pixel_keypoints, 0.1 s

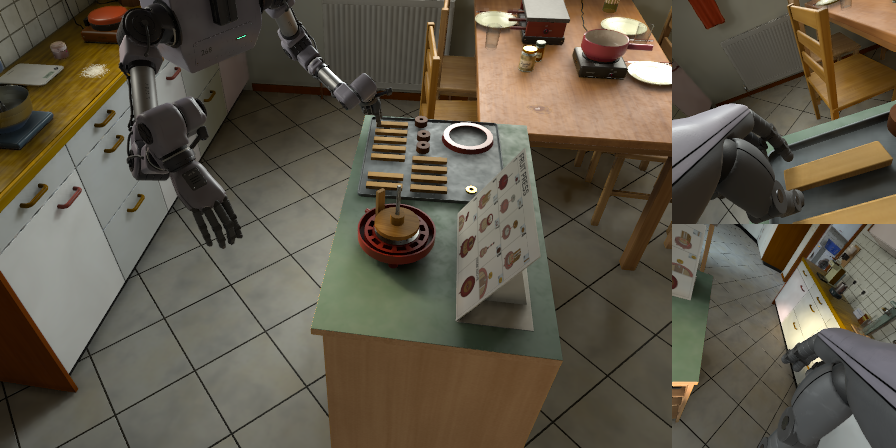R -247 -3 1121, 3 74 67, 71 46 -53, 96, tips 15 -12 123, 26 105 124, 5 106 125, -16 106 122, -40 102 103. L 162 -399 2049, 27 73 63, 2 65 -76, 19, tips 15 -23 125, 23 -70 126, 5 -44 74, -11 -40 66, -27 -38 59. Base. Camera 1929, -3 -74 -67

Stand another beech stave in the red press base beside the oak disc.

R370428500 L534305506541349508540344504t500494500i499506500m500500500r500500500l500500500
